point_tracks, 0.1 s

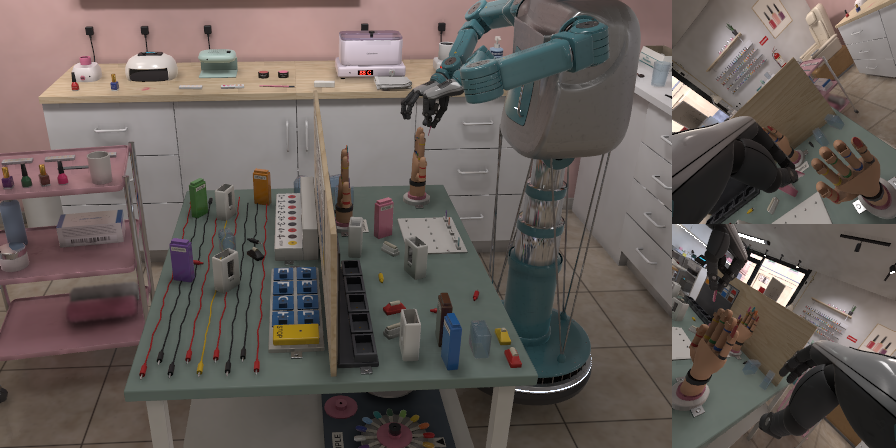R 262 -343 2262, -26 96 7, -82 -18 -54, 58, tips 15 10 124, 21 83 125, 4 83 125. L 273 -291 2011, -15 89 43, 98 7 20, 0, tips 14 -38 125, 17 -49 125, 7 -44 63. Base. Camera 921, 0 -89 -45
0: (425.6, 81.3, 2.254)
1: (424.7, 120.6, 2.283)
2: (406.4, 114.2, 2.240)
3: (0.015, 0.010, 0.124)
4: (0.021, 0.083, 0.125)
5: (0.004, 0.083, 0.125)
10: (438.5, 81.3, 1.959)
11: (432.9, 122.4, 2.013)
12: (426.3, 121.7, 2.009)
13: (0.014, -0.038, 0.125)
14: (0.017, -0.049, 0.125)
15: (0.007, -0.044, 0.063)
base: (0.000, 0.000, 0.000)

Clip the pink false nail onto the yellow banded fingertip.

0: (425.6, 81.3, 2.253)
1: (424.7, 120.6, 2.283)
2: (406.4, 114.2, 2.240)
10: (435.8, 77.0, 1.975)
11: (429.8, 117.8, 2.028)
12: (423.2, 117.0, 2.024)
13: (0.017, -0.052, 0.120)
14: (0.018, -0.041, 0.121)
